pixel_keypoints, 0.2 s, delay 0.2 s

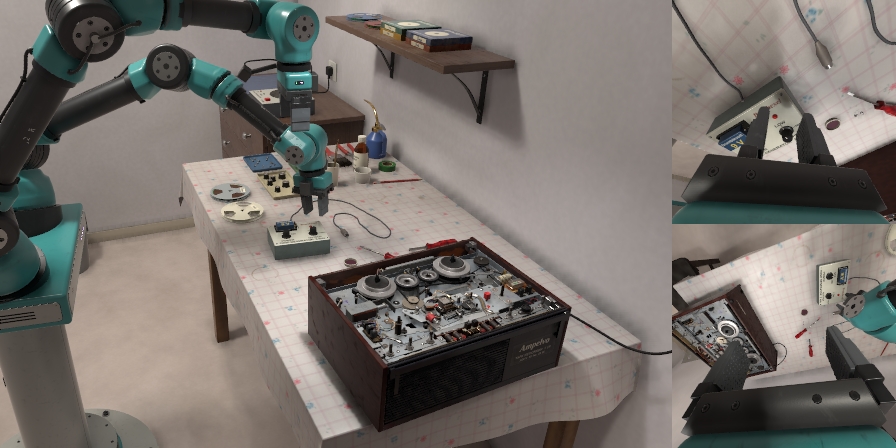R -88 -225 1283, -2 89 46, -28 -45 85, 94. L -55 -41 1650, 8 91 41, 89 12 -43, 36. Camera 825, 2 -89 -46

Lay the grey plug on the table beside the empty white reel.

R457255500 L493417521507478524490481508
